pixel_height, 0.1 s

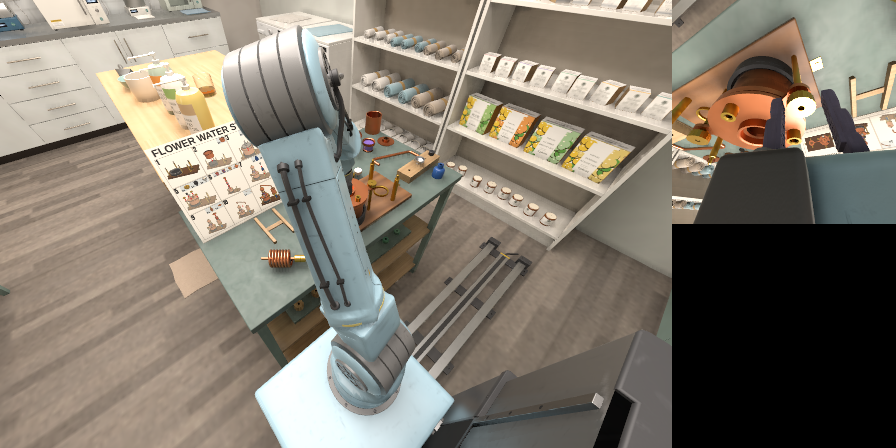R 9 503 525, 0 100 0, -89 0 -45, 37. Base. Camera 643, 0 75 66, 100 0 0

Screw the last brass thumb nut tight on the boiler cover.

R336200140500446500500
